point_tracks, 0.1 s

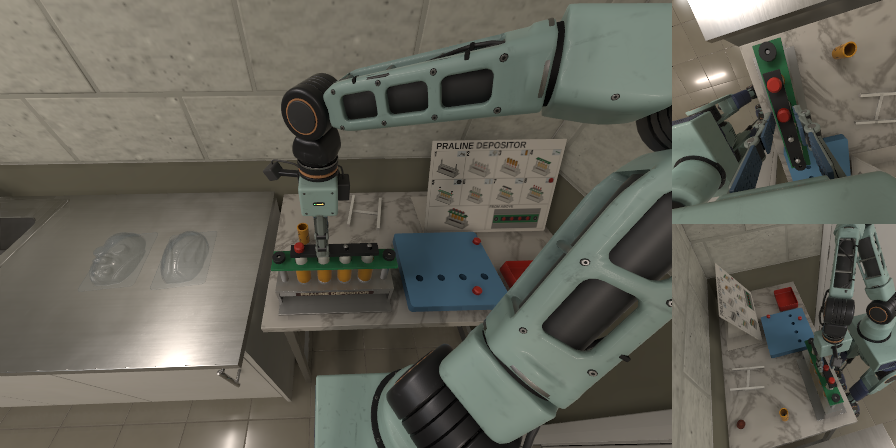R -29 36 529, 0 68 74, -3 -74 68, 34. Base. Camera 647, 0 -68 -74
0: (319.2, 198.1, 0.440)
1: (321.6, 250.1, 0.510)
2: (321.8, 230.5, 0.547)
base: (0.000, 0.000, 0.000)

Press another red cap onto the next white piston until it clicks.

0: (327.7, 186.9, 0.420)
1: (329.1, 242.6, 0.491)
2: (328.7, 222.7, 0.527)
